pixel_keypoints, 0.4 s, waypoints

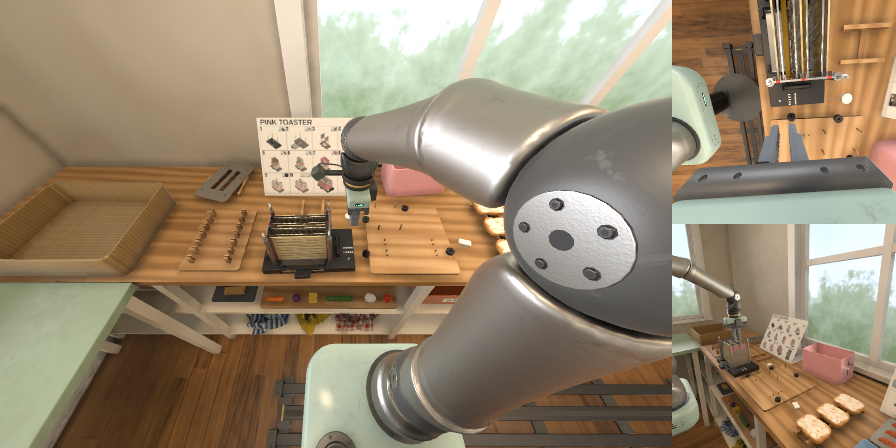R 47 -15 588, 0 64 77, -4 -77 64, 13. Base. Camera 1481, 0 -64 -77

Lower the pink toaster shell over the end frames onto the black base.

R520438501517497501516483501 B499410501
